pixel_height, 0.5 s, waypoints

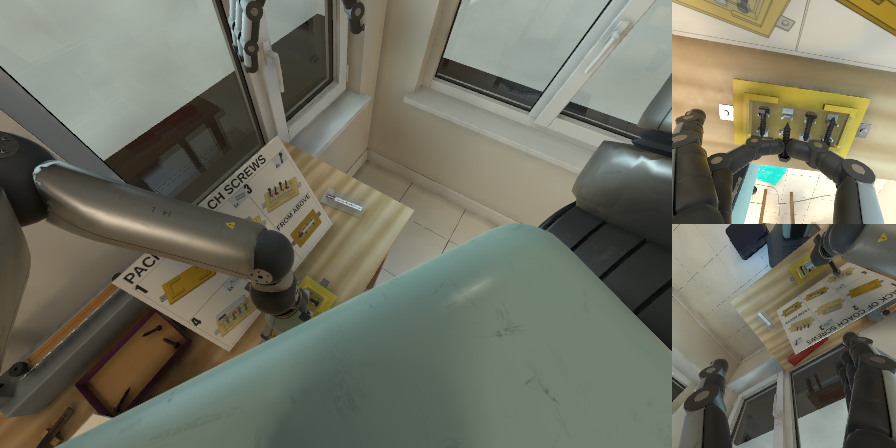R -41 176 364, -1 100 1, -90 0 -44, 126, tips 0 -75 145, 23 74 147, 0 74 147, -23 74 147. L -94 659 114, 1 100 -2, 51 1 86, 2, tips 0 12 129, 23 -90 139, 0 -7 130, -23 -95 136. Camera 708, 0 87 49, 100 0 0

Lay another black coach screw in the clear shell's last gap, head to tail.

R301032533500500500500 L295319041501507500499t500499499i500499499m500503499r500499500
